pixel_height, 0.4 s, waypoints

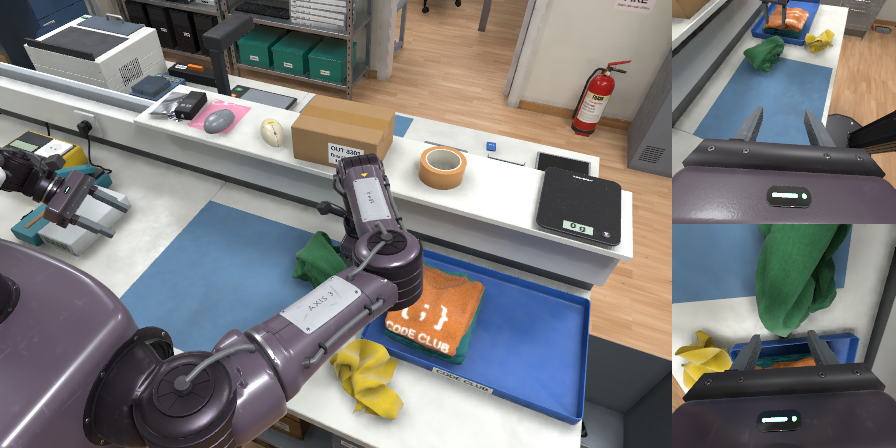R 44 842 698, 0 100 7, 39 -7 92, 67. L -478 699 697, 79 62 -5, -14 10 -99, 59. Base. Camera 975, -1 72 70, 100 1 0

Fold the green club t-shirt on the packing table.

R366274084492500499500 L077213301485496475500 B500500500
